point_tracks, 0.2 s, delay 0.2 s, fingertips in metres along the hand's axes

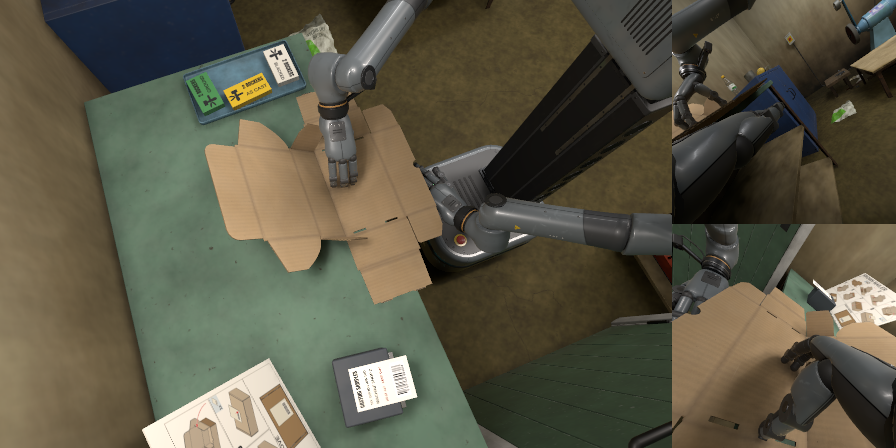R 21 -148 924, 0 31 95, 15 94 -30, 85, tips 17 -5 123, 28 97 124, 6 96 123, -17 98 121. L 250 -70 1036, -24 0 97, 62 77 15, 27, tips 58 -103 74, 33 -141 99, 6 -153 101, -22 -144 97. Base. Camera 1657, -1 -29 -96
0: (344.6, 135.2, 0.809)
1: (340.2, 142.2, 0.940)
2: (347.0, 181.4, 0.908)
3 thumb: (0.017, -0.005, 0.123)
4 index: (0.028, 0.097, 0.124)
5 middle: (0.006, 0.096, 0.123)
6 ring: (-0.017, 0.098, 0.121)
10: (452.0, 193.7, 0.919)
11: (433.1, 204.0, 1.039)
12: (422.9, 190.3, 1.032)
13 thumb: (0.058, -0.103, 0.074)
14 index: (0.033, -0.141, 0.099)
15 middle: (0.006, -0.153, 0.101)
16 ring: (-0.022, -0.144, 0.097)
base: (0.000, 0.000, 0.000)

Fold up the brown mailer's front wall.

0: (343.8, 137.5, 0.821)
1: (340.1, 143.3, 0.951)
2: (346.6, 182.2, 0.921)
3 thumb: (0.016, -0.003, 0.124)
4 index: (0.028, 0.097, 0.125)
5 middle: (0.006, 0.100, 0.126)
6 ring: (-0.018, 0.099, 0.121)
10: (453.2, 192.4, 0.912)
11: (434.1, 202.9, 1.032)
12: (423.8, 189.2, 1.025)
14 index: (0.033, -0.143, 0.096)
15 middle: (0.006, -0.152, 0.102)
